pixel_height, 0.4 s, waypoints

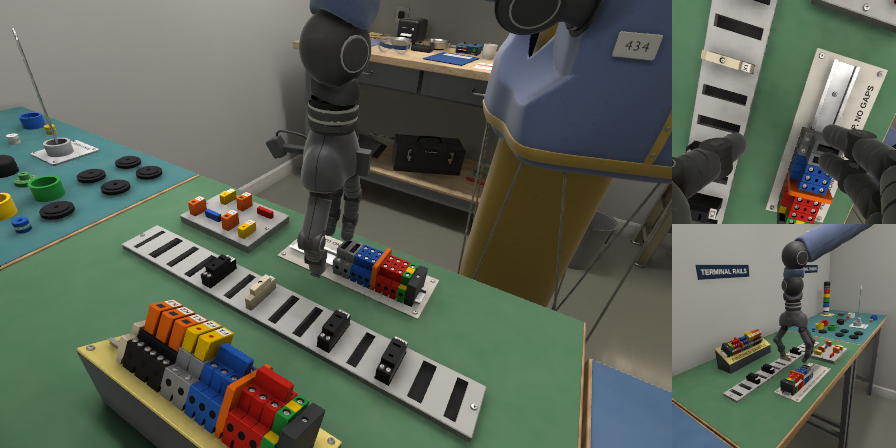R 7 332 439, 1 100 1, 31 -1 95, 71, tips 0 -47 176, 15 46 178, -15 47 181. Camera 418, 3 56 83, 100 -5 0

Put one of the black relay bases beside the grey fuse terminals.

R329269097498500501501t500500500i500500500m500500498
